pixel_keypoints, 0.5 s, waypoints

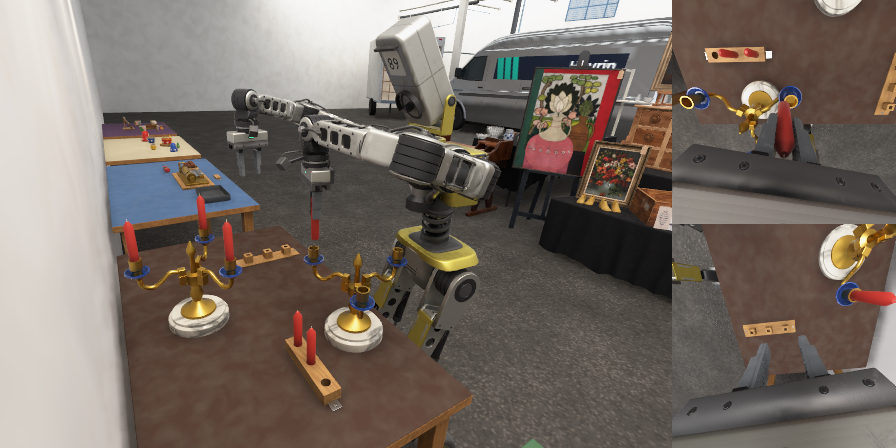R -266 -164 1113, -2 92 38, -78 22 -58, 40. L -53 -29 916, -2 93 36, -30 -35 89, 20. Base. Camera 1418, 4 -92 -38

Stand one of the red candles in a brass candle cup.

R409359503420416504403420504 L477425525475489520479496528 B500500500
